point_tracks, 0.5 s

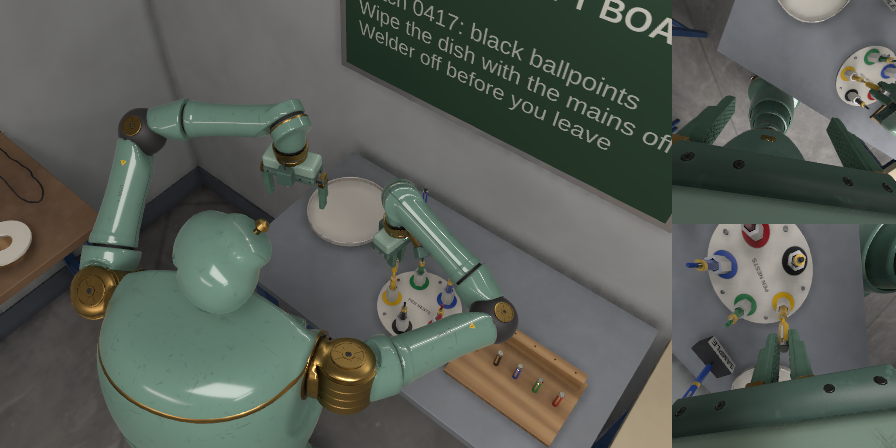R 136 80 1366, 2 61 79, -74 54 -40, 12. L -84 -62 1270, 3 61 79, 93 27 -24, 110. Base. Camera 2166, -3 -61 -79
0: (397.9, 226.3, 1.271)
1: (399.3, 254.0, 1.373)
2: (389.4, 261.9, 1.360)
10: (290.6, 154.5, 1.175)
11: (323.8, 202.0, 1.254)
12: (267.8, 186.3, 1.286)
base: (0.000, 0.000, 0.000)

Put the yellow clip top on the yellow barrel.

0: (396.2, 231.7, 1.291)
1: (396.5, 260.3, 1.390)
2: (390.4, 265.2, 1.382)
10: (290.6, 154.6, 1.175)
11: (323.9, 202.1, 1.254)
12: (267.8, 186.4, 1.286)
